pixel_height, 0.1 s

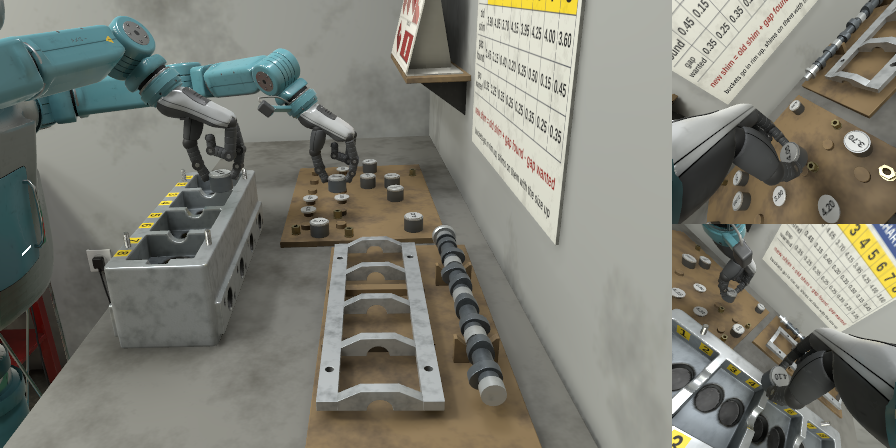R -193 257 867, 4 100 -1, 100 -4 -6, 17, tips 15 25 124, 16 70 125, 6 45 63. L -13 331 1060, 2 100 -1, -98 2 18, 17, tips 16 -25 124, 15 -69 125, 6 -45 62. Base. Camera 430, -2 38 93, 100 4 0

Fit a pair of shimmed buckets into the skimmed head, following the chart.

R199162186499496501485t501511497i501488498m500500500 L336175099500500500485t501488497i502512497m500500500 B500500500
